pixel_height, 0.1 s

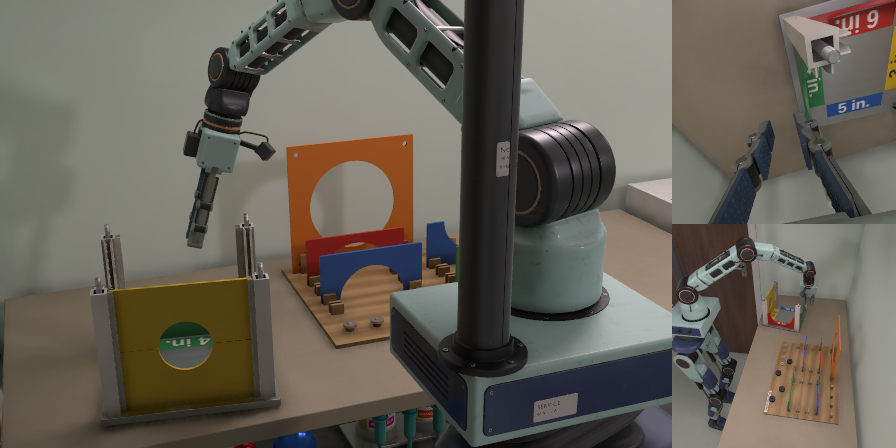R -249 510 1420, -28 96 -6, 21 0 -98, 29. Base. Camera 696, -1 33 94, 100 2 0

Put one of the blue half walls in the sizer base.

R225221189500498500503 B500500500
